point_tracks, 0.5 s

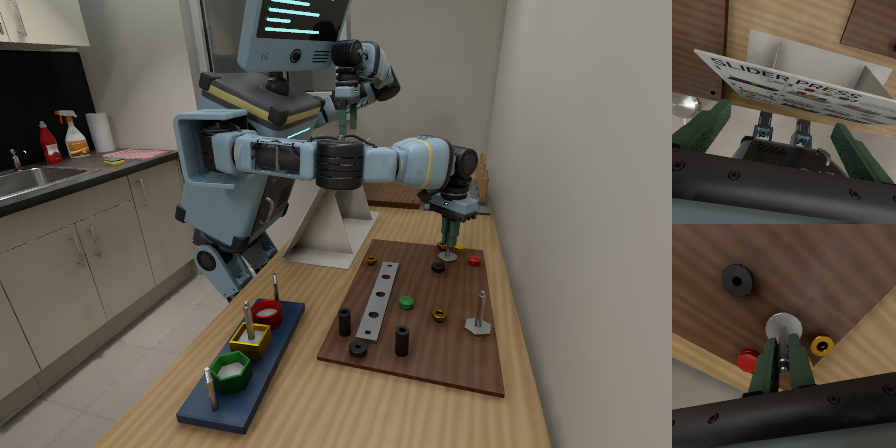R 293 42 936, 3 92 39, -53 -32 79, 12. L 38 -293 1106, 3 92 39, -29 38 -88, 110. Base. Camera 478, -3 -92 -39
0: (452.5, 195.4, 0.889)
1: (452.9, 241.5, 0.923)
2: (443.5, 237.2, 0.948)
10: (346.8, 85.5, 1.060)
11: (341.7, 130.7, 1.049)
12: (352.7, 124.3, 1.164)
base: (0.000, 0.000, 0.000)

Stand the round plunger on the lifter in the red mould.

0: (450.0, 188.7, 0.877)
1: (449.8, 235.4, 0.913)
2: (441.7, 231.8, 0.934)
